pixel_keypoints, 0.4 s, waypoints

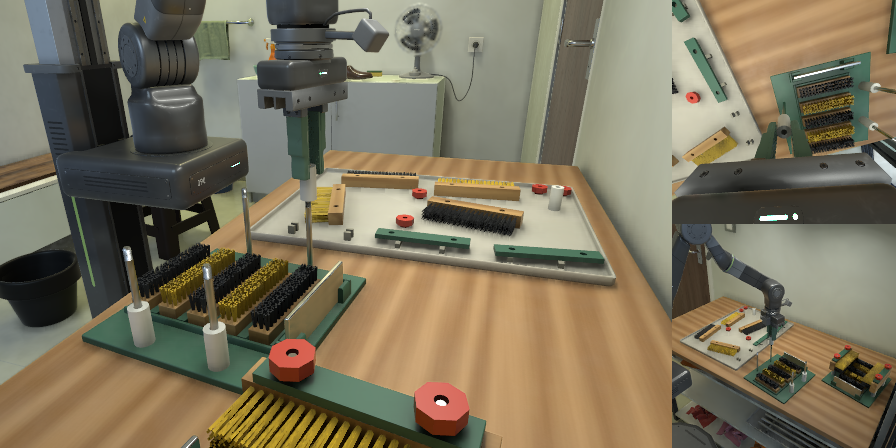R -33 -69 551, 1 93 38, -52 33 -79, 19. Base. Camera 301, -1 -92 -38

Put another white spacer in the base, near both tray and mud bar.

R468272509479423503464432515 B500501500
